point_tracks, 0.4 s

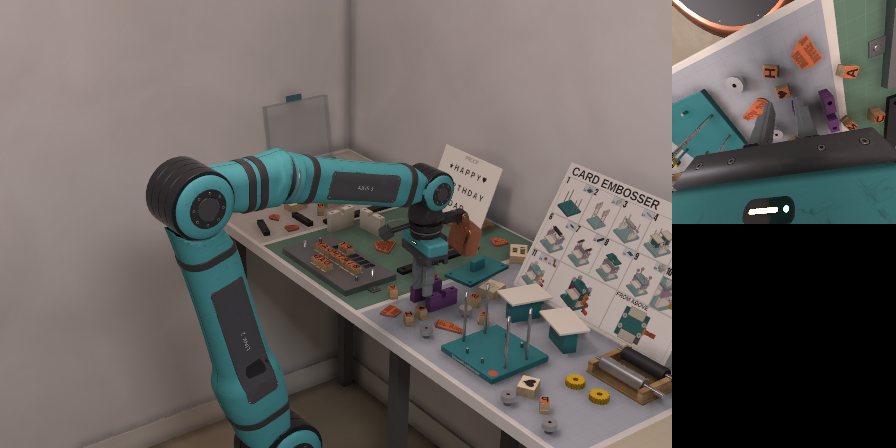R 181 130 2209, -1 91 42, -44 -38 82, 27. Camera 1904, 0 -91 -41
0: (424.3, 233.4, 2.159)
1: (427.5, 290.4, 2.190)
2: (416.1, 280.8, 2.228)

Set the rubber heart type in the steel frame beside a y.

0: (423.7, 243.4, 2.167)
1: (427.2, 300.0, 2.198)
2: (415.4, 290.5, 2.236)
